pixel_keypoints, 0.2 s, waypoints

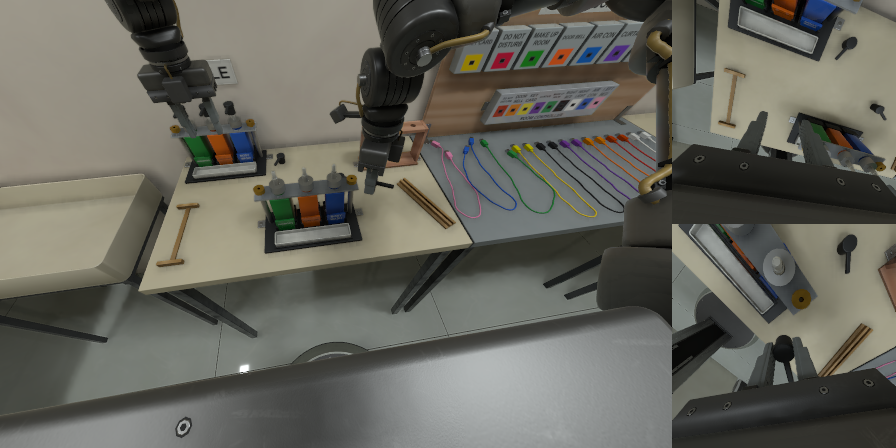R 77 -89 492, 0 59 81, 30 -77 56, 25. L -289 -209 495, 0 59 81, 97 -20 14, 45. Base. Camera 1316, 0 -58 -81

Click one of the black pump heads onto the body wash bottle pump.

R525327452514418471525405452 L337264500 B500500500
